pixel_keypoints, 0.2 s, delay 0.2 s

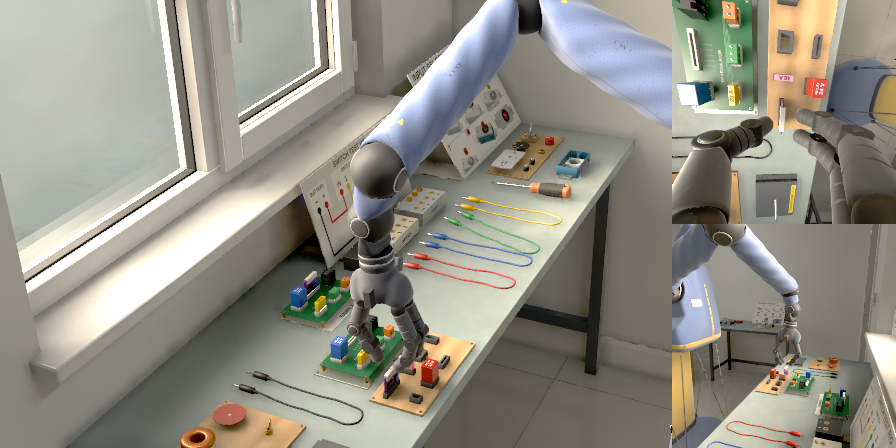R 95 228 1779, 14 90 42, 87 10 -49, 27, tips 0 -26 177, 15 25 179, -15 24 178. Camera 1110, -6 -89 -46

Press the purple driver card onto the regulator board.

R544619505543704503561710506t500505500i500495500m500496500
